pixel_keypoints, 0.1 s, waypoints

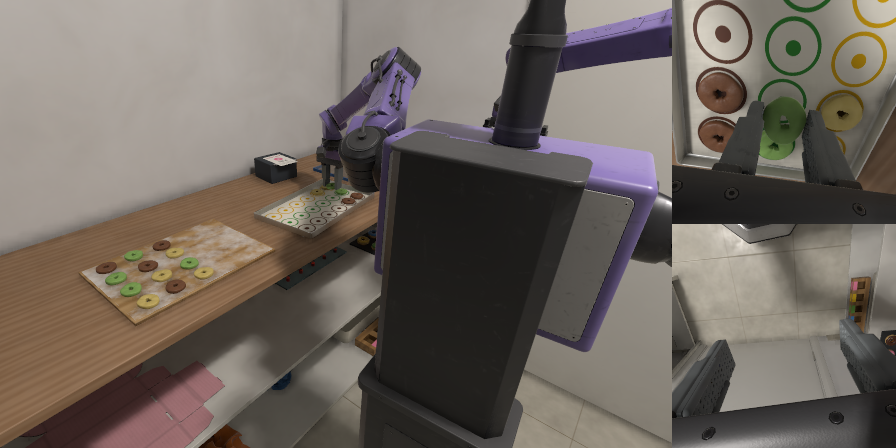R 380 -140 863, -2 89 46, -82 -27 50, 94. L -13 -134 1295, -2 89 46, -83 -27 49, 36. Base. Camera 534, 2 -89 -46

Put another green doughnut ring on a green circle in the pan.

R681321500 L497386501490436499501440503 B500500501
